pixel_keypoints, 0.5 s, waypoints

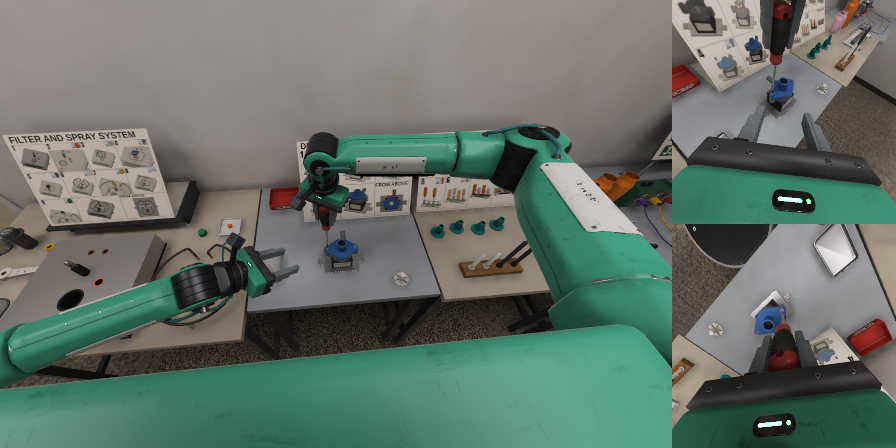R -29 -16 666, -1 59 80, -90 -35 25, 33. L -125 93 616, 67 -13 73, 64 61 -48, 55. Base. Head -5 53. Camera 1622, 0 -60 -80

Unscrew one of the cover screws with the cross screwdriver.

R489443500490495500490486498 L405573500 B500500500 E499499
